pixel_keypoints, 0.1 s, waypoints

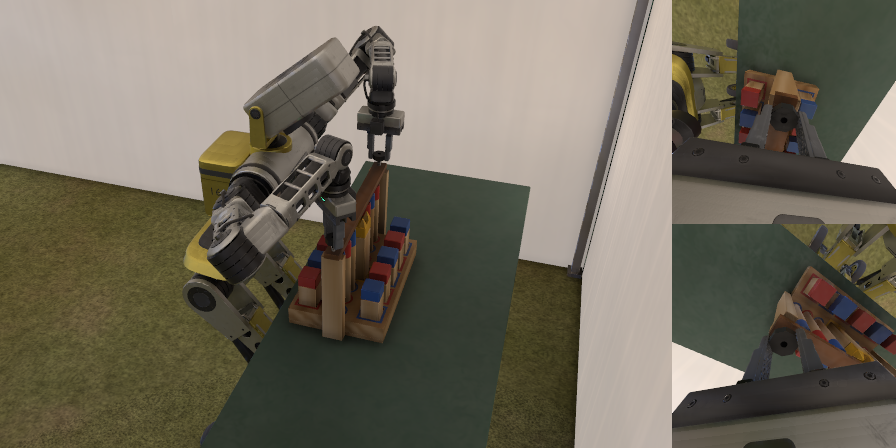R -5 30 1481, 0 82 57, -46 -51 73, 32. L 112 -180 1782, 0 83 56, 95 18 -26, 32. Base. Camera 1162, 0 -82 -57

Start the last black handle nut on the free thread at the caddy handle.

R497456504501533507492518501 L544338503550402504534399502 B500500500
